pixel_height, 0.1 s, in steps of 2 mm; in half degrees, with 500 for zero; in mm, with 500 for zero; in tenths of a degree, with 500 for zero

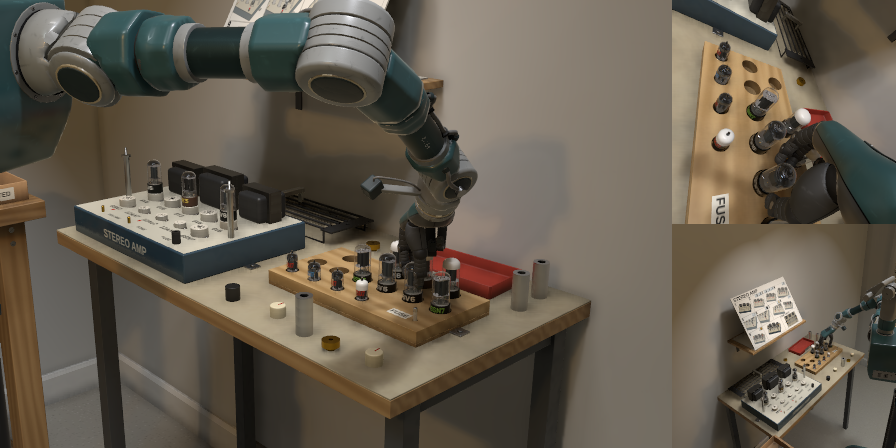R 128 493 1268, 1 100 -1, -14 1 99, 34, tips 15 22 125, 23 71 126, 6 72 125, -10 40 66, -22 39 59. Base. Camera 1361, 0 31 95, 100 -1 0

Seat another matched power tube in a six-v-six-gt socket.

R414273434500500500491t500505500i500493500m500495500r500500500l500500500 B500500500
